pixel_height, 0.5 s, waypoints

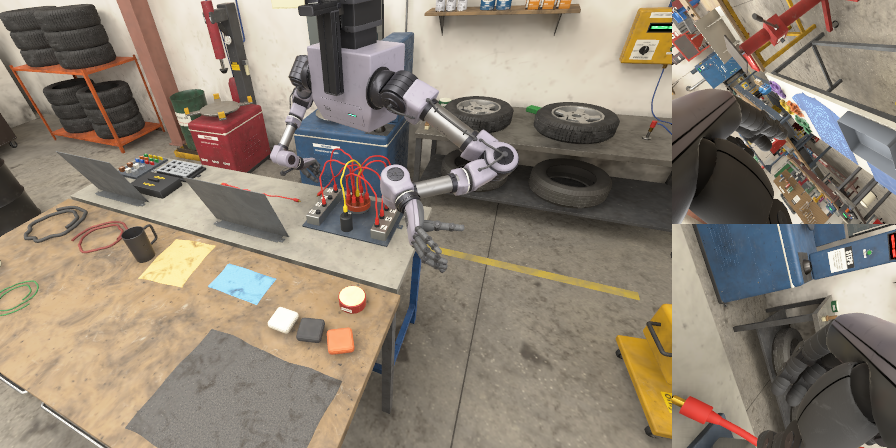R -167 904 1555, 58 81 -7, 16 -3 99, 30, tips 15 24 124, 22 69 125, 5 69 125, -11 40 66, -27 37 59. L 227 574 624, 85 18 -50, 53 -30 79, 96, tips 15 12 123, 26 -105 124, 5 -106 125, -16 -106 122, -40 -102 103. Base. Camera 1019, -5 61 79, 100 8 0

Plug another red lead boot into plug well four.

R317188045500497503501t500500500i500500500m500500500r500500500l500500499 L449246446 B500500500
